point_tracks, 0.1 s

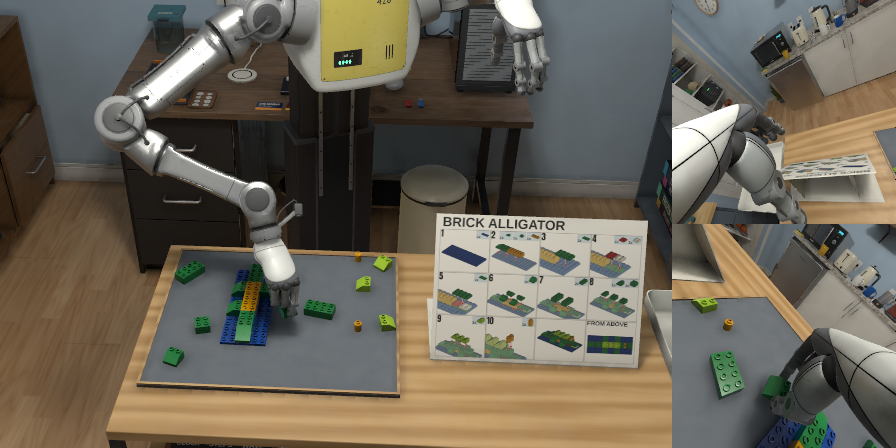R -104 171 1748, 0 81 59, 38 54 -75, 14, tips 15 30 134, 17 71 135, 7 49 68, -11 47 60. L 320 -280 1539, -1 81 59, -36 -55 76, 104, tips 9 10 133, 25 -112 135, 6 -113 135, -11 -113 131. Base. Camera 1222, 1 -81 -58
0: (283.5, 259.6, 1.678)
1: (283.2, 299.1, 1.761)
2: (288.6, 309.0, 1.736)
3: (0.015, 0.030, 0.134)
4: (0.017, 0.071, 0.135)
5: (0.007, 0.049, 0.068)
6: (-0.011, 0.047, 0.060)
10: (516.1, 10.4, 1.469)
11: (490.8, 59.2, 1.586)
12: (525.1, 86.6, 1.492)
13: (0.009, 0.010, 0.133)
14: (0.025, -0.112, 0.135)
15: (0.006, -0.113, 0.135)
16: (-0.011, -0.113, 0.131)
base: (0.000, 0.000, 0.000)

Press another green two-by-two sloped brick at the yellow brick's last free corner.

0: (266.2, 252.7, 1.692)
1: (268.7, 294.1, 1.771)
2: (268.6, 300.4, 1.754)
3: (0.018, 0.057, 0.124)
4: (0.020, 0.045, 0.125)
10: (516.2, 10.6, 1.468)
11: (490.8, 59.3, 1.585)
12: (525.2, 86.8, 1.492)
